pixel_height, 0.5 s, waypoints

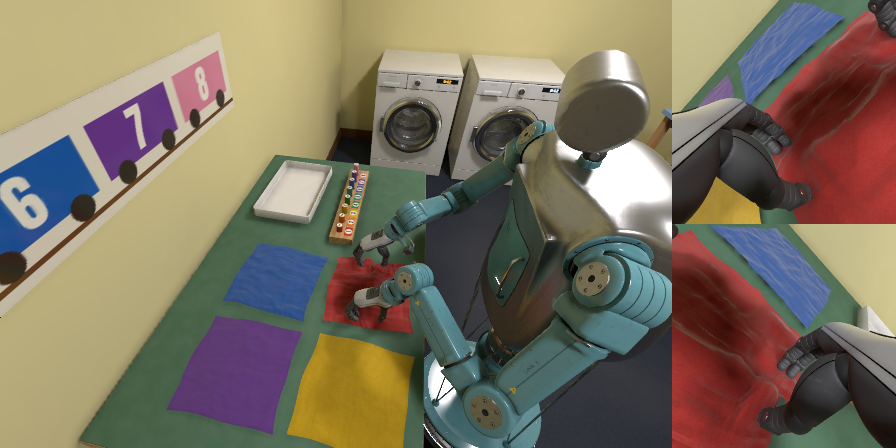R 121 798 718, 6 100 -1, -98 6 20, 50, tips 15 14 124, 21 79 125, 4 79 125. L 94 797 524, 6 100 -1, 98 -6 -20, 50, tips 15 -14 124, 21 -80 126, 4 -79 125. Base. Camera 818, 0 66 75, 100 -1 0

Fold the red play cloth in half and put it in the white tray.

R371264014500500500499t500500500i500500500m499500499 L367316015500500501499t500500500i500500500m500500501 B500499500
